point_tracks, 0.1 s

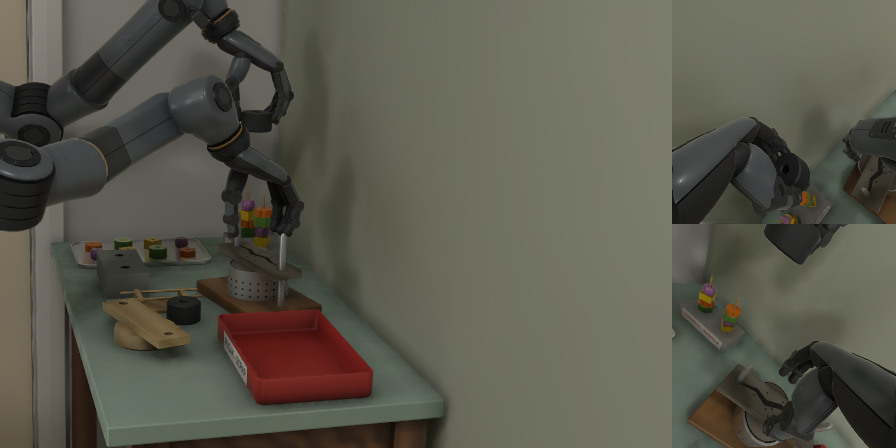R -122 3 1720, -6 97 23, 84 -8 53, 60, tips 17 9 124, 27 85 125, 6 85 125, -16 84 121. L -127 -179 1806, -5 97 24, -98 0 -18, 42, tips 17 -16 124, 26 -75 125, 6 -73 125, -14 -67 121. Camera 1344, 5 -97 -24
0: (258.7, 147.8, 1.692)
1: (232.3, 227.0, 1.699)
2: (278.1, 222.8, 1.741)
3: (0.017, 0.009, 0.124)
4: (0.027, 0.085, 0.125)
5: (0.006, 0.085, 0.125)
6: (-0.016, 0.084, 0.121)
10: (258.8, 37.2, 1.777)
11: (237.3, 111.9, 1.801)
12: (275.5, 112.7, 1.812)
13: (0.017, -0.016, 0.124)
14: (0.026, -0.075, 0.125)
15: (0.006, -0.073, 0.125)
16: (-0.014, -0.067, 0.121)

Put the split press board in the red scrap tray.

0: (258.1, 159.9, 1.693)
1: (231.9, 238.9, 1.702)
2: (277.8, 234.1, 1.744)
3: (0.017, 0.008, 0.124)
10: (258.6, 36.1, 1.775)
11: (241.7, 111.0, 1.800)
12: (270.9, 111.6, 1.808)
13: (0.019, -0.036, 0.120)
14: (0.025, -0.062, 0.122)
15: (0.006, -0.067, 0.123)
16: (-0.015, -0.067, 0.121)
